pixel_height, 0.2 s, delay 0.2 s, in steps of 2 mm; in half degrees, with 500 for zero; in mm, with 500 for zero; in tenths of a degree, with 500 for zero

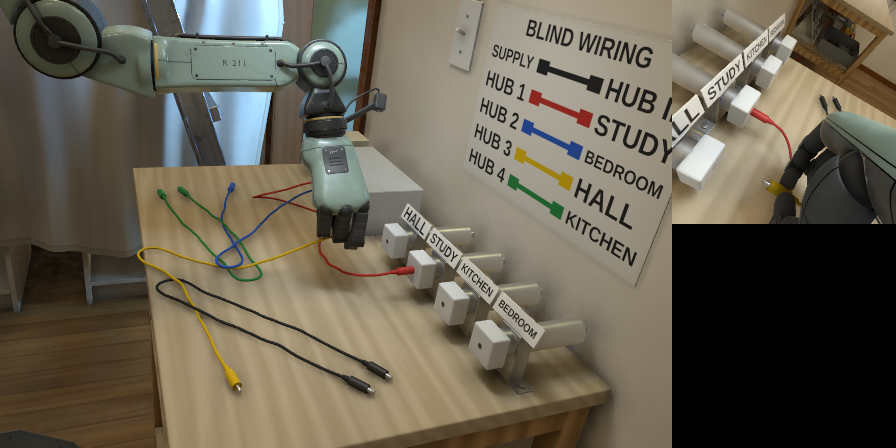R 54 411 800, 4 96 26, 27 24 -93, 0, tips 22 45 127, 25 68 130, 8 54 76, -14 52 67. Base. Camera 1315, 5 44 90, 99 -11 0

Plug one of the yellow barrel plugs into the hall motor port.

R358246441499493507500t502518491i504481487m500500500r500500500 B500500500
